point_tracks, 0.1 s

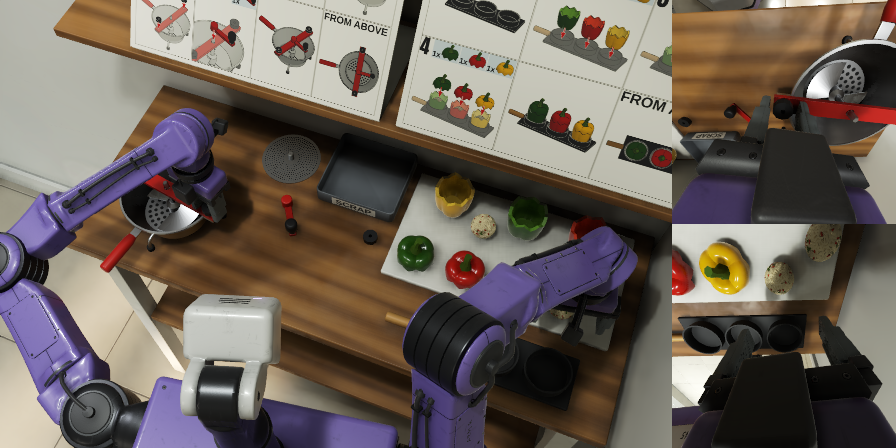R 378 153 1231, 4 50 87, 97 17 -15, 94. L -229 -31 1355, 4 49 87, -81 -49 31, 38. Base. Camera 1268, -4 -50 -87
0: (584.6, 285.9, 1.127)
1: (531.3, 310.4, 1.239)
2: (602.5, 323.9, 1.222)
10: (194.2, 168.3, 1.251)
11: (195.4, 197.8, 1.364)
12: (220.1, 213.3, 1.346)
base: (0.000, 0.000, 0.000)

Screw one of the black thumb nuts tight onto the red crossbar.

0: (584.5, 285.9, 1.127)
1: (531.2, 310.4, 1.239)
2: (602.4, 323.9, 1.222)
10: (194.3, 168.4, 1.251)
11: (191.7, 205.7, 1.356)
12: (223.8, 205.7, 1.354)
